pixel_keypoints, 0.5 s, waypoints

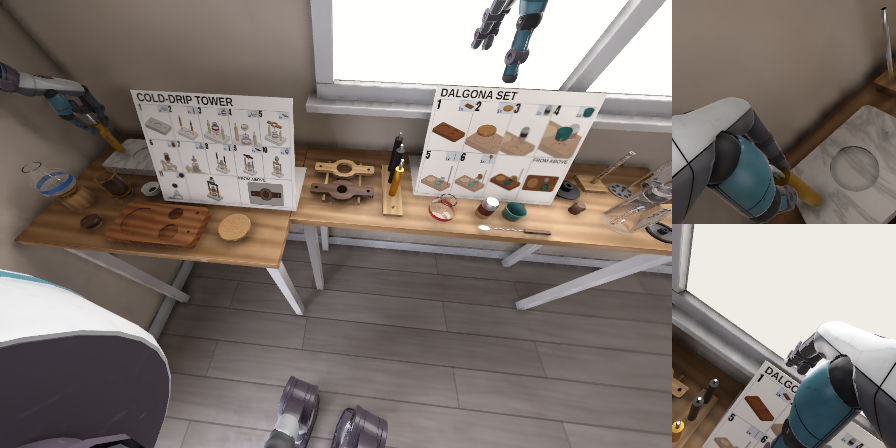R 294 -313 412, -1 55 83, 1 -83 55, 119, tips 21 -14 152, 30 130 154, 6 130 155. L -758 -315 710, -1 54 84, -31 80 -52, 6, tips 20 -39 153, 24 -75 154, 9 -56 78. Base. Camera 553, 0 -55 -83

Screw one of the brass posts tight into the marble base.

R709115502673270501644224501t500500500i500500500m500500500 L223291500260352503264348496t504484495i501512496m500500501 B500500500
